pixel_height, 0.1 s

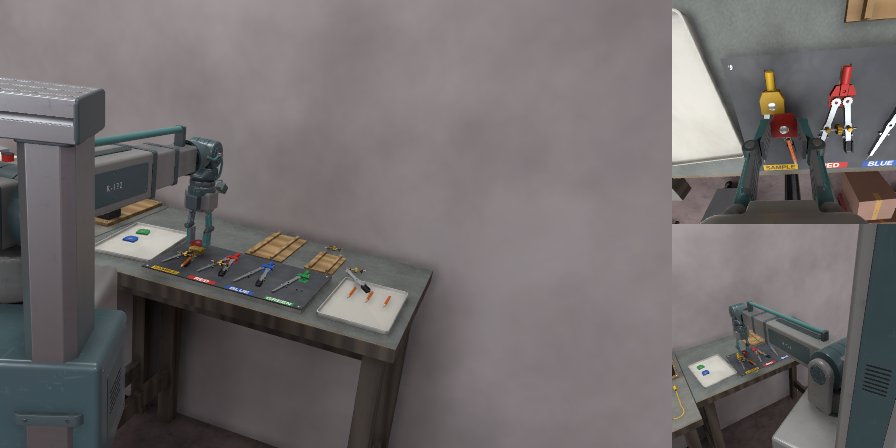R -286 546 1403, -1 100 0, 94 1 -34, 33. Base. Camera 607, 4 31 95, 99 -13 0

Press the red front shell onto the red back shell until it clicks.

R220242060500498499490 B500500500
